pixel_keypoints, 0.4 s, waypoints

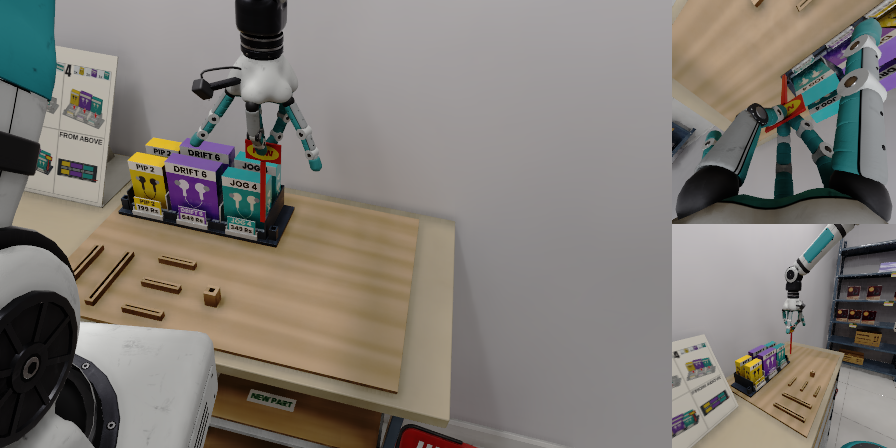R -117 -129 774, -9 76 64, 21 -62 76, 3, tips 0 -8 147, 100 -32 140, 6 8 148, -7 8 148, -95 -31 143. Base. Camera 637, 9 -77 -63

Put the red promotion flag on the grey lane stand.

R439285554438389552440382547t500506497i503499498m495494496r504494496l500500500 B500500500
